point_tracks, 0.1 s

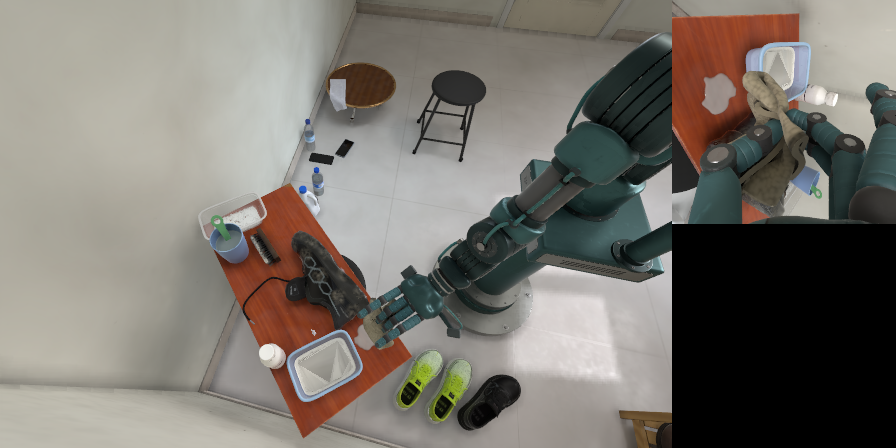R 117 230 704, -70 65 31, -52 -15 -84, 0, tips 0 -8 141, 35 77 145, 12 9 144, -12 11 145, -35 78 145. Camera 885, -1 -50 -87
0: (425.6, 292.0, 0.667)
1: (386.7, 321.1, 0.712)
2: (383.4, 322.2, 0.695)
3: (0.000, -0.008, 0.141)
4: (0.035, 0.077, 0.145)
5: (0.012, 0.009, 0.144)
6: (-0.012, 0.011, 0.145)
7: (-0.035, 0.078, 0.145)

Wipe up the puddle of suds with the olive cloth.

0: (424.0, 293.2, 0.677)
1: (385.7, 321.9, 0.722)
2: (382.5, 323.0, 0.705)
3: (0.000, 0.007, 0.133)
4: (0.035, 0.078, 0.145)
5: (0.012, -0.003, 0.138)
6: (-0.012, -0.004, 0.138)
